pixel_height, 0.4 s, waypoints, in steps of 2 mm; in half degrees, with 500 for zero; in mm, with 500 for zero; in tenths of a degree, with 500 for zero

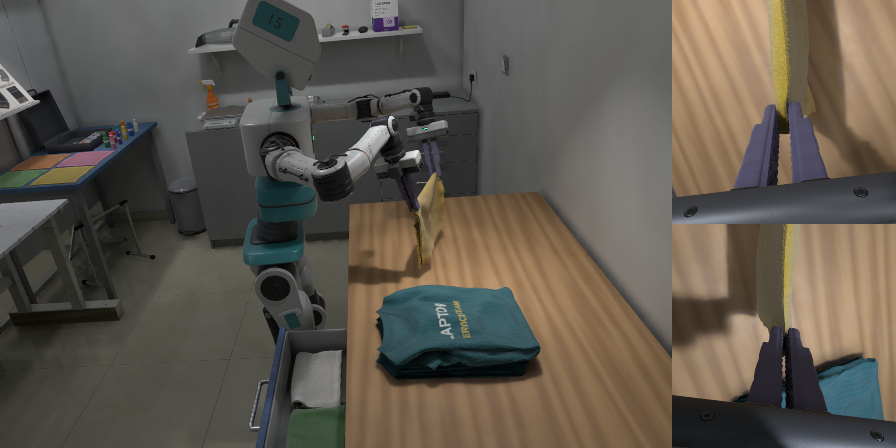R 172 655 1398, 30 95 2, 88 -26 -40, 4. L 276 655 1644, 11 92 -36, -90 25 35, 11. Base. Camera 1697, -4 44 90, 100 9 0

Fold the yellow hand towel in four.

R408206522495529494496 L446175522500525488495
